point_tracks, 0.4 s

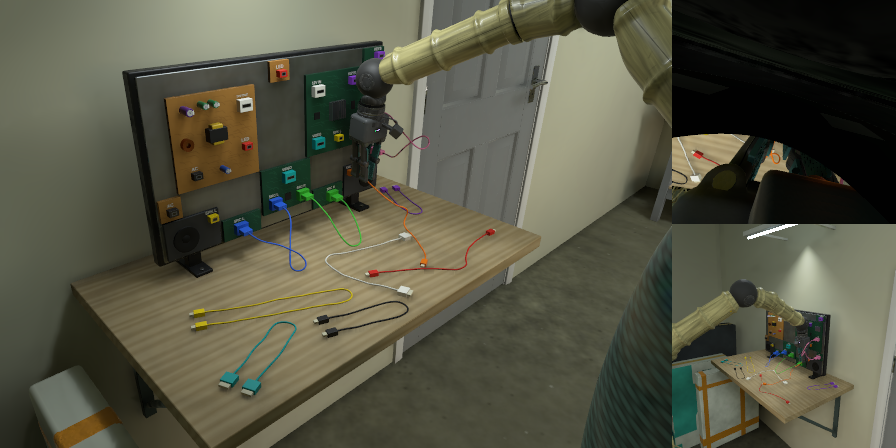R 68 -131 1280, -9 84 53, 74 -30 60, 12. Camera 589, 1 -89 -45
0: (368.2, 124.2, 1.217)
1: (357.8, 171.6, 1.271)
2: (366.9, 168.5, 1.290)

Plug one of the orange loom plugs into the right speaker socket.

0: (368.4, 123.7, 1.217)
1: (356.5, 171.7, 1.267)
2: (368.7, 167.7, 1.293)
